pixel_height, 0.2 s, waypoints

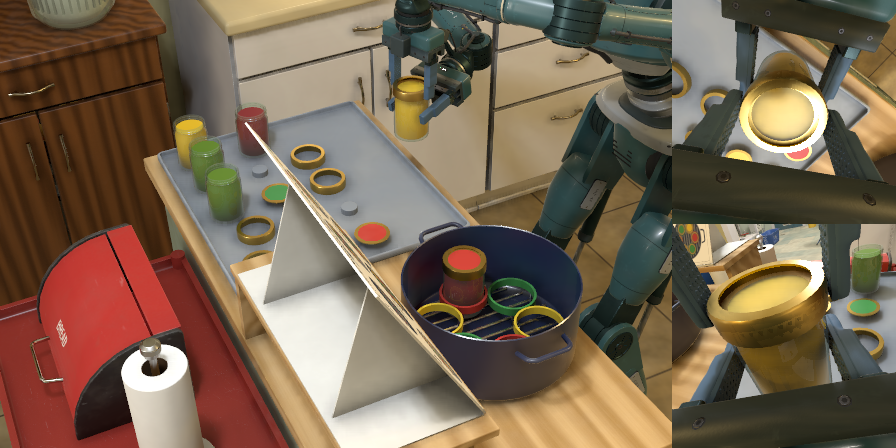R 91 981 1655, -67 19 -71, -73 0 69, 67. L 96 930 1661, -2 100 0, 71 1 -70, 71. Base. Camera 1141, -3 60 80, 100 5 0

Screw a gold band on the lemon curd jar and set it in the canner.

R408109163500478500488 L412085210498558499487
